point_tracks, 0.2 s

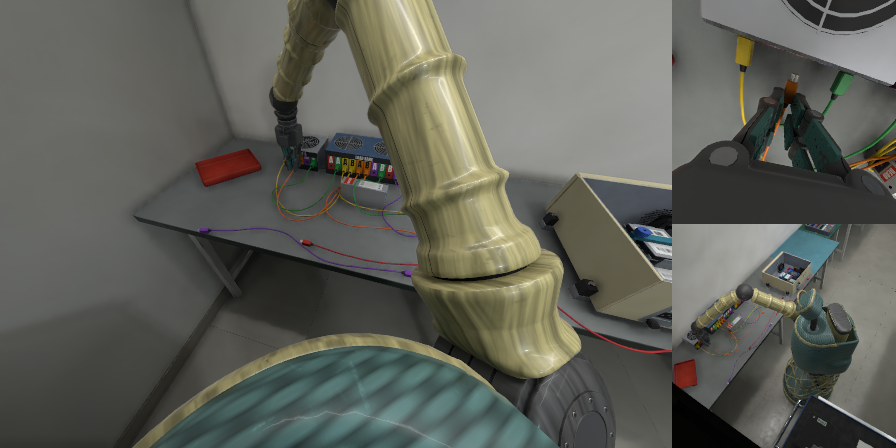R -162 -230 861, 0 70 72, 96 20 -19, 12. Base. Head -27 46. Camera 527, 0 -69 -72
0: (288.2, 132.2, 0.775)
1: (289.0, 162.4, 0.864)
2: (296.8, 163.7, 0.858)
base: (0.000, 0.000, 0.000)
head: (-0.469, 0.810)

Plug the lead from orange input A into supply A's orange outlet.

0: (289.0, 133.1, 0.780)
1: (291.2, 163.2, 0.868)
2: (296.0, 164.0, 0.864)
base: (0.000, 0.000, -0.001)
head: (-0.466, 0.810)
